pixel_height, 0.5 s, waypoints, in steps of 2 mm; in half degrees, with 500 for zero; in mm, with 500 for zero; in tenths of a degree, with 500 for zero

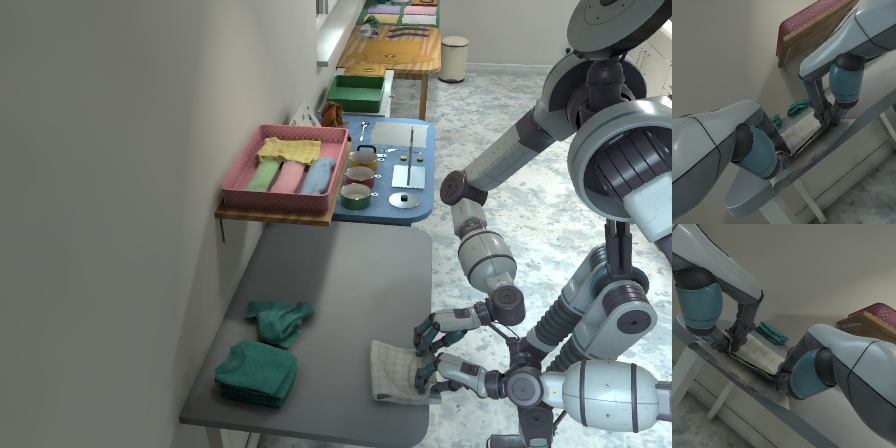R 220 1128 1081, -58 82 -5, -81 -58 -8, 0, tips 23 51 154, 31 66 156, 7 62 154. L 216 1131 961, -53 82 21, 76 57 -31, 0, tips 17 -53 151, 27 -68 155, 5 -67 154. Base. Camera 1892, -1 56 83, 100 1 0

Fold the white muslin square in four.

R426349380501500500501t503533485i497475489m500490495 L430387379499500500500t508474489i502522490m501508496 B500500500
